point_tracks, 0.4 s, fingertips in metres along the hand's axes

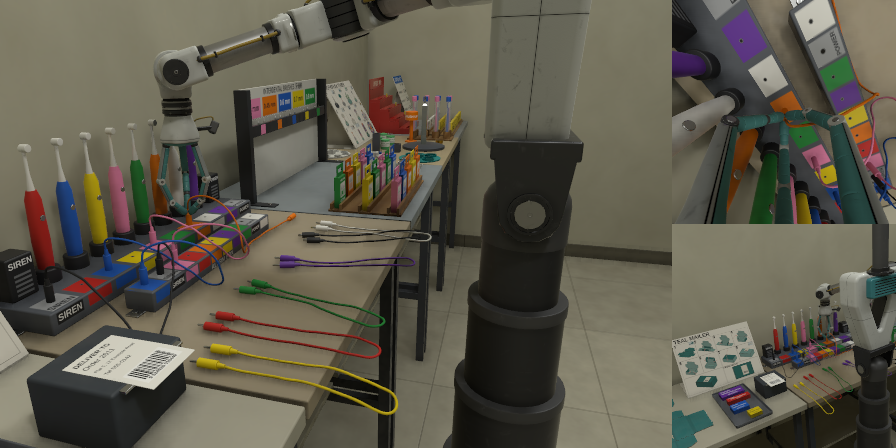R -324 -32 1134, 1 95 31, 22 30 -93, 1, tips 0 -6 199, 8 4 199, -6 4 199. Base. Camera 391, -1 -95 -31
0: (180.9, 153.7, 1.097)
1: (186.6, 207.0, 1.144)
2: (186.2, 209.7, 1.124)
3 thumb: (0.000, -0.006, 0.199)
4 index: (0.008, 0.004, 0.199)
5 middle: (-0.006, 0.004, 0.199)
base: (0.000, 0.000, 0.000)

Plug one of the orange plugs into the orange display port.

0: (181.3, 154.9, 1.097)
1: (187.4, 208.0, 1.146)
2: (186.9, 211.0, 1.124)
3 thumb: (0.000, 0.005, 0.195)
4 index: (-0.007, -0.004, 0.193)
5 middle: (0.008, -0.005, 0.193)
